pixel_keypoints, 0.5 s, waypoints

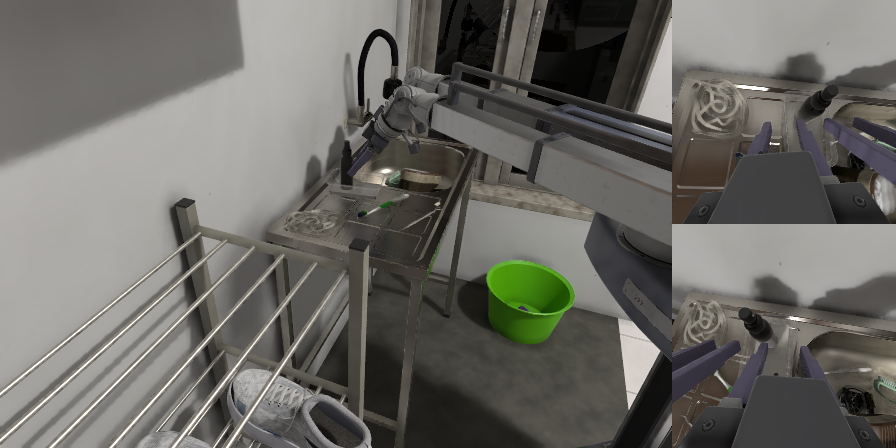R 76 -198 1264, -56 69 46, 26 -38 89, 46. L 49 -149 1184, -50 54 68, 27 -65 71, 36. Camera 1387, -1 -84 -54

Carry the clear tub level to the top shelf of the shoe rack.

R554340503524394501529386502 L543363508519401508515418508
